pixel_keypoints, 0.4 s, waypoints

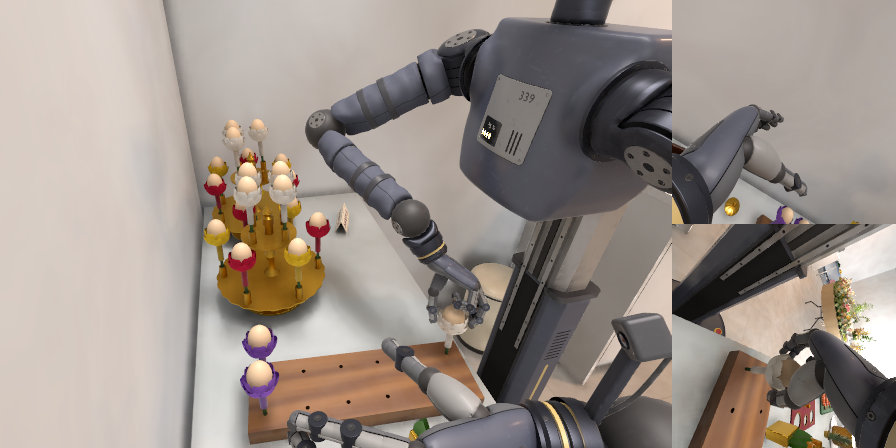R 234 188 754, -7 99 13, 100 8 -6, 58, tips 15 9 125, 23 83 125, 6 81 125, -10 40 66, -22 39 60. L 15 135 319, -75 -23 62, 67 -29 69, 96, tips 15 12 123, 21 -106 124, 4 -106 125, -13 -107 122, -28 -104 102. Base. Camera 691, 3 -85 -53

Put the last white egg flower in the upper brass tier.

R622551500597636500633641500t500504499i500499500m500497500r500500500l500500500 L660866501 B500500500
